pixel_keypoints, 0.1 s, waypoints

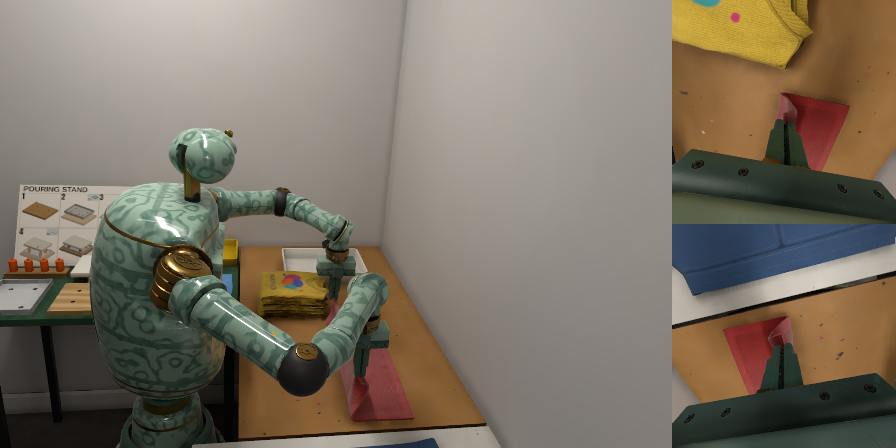R 56 344 1252, -7 94 34, -98 -1 -18, 3. L -8 215 1614, -8 94 32, 99 3 16, 4. Base. Camera 878, 7 -94 -34

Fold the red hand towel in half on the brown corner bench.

R527651501525717500519718501 L500551501501604502491604501 B500500500
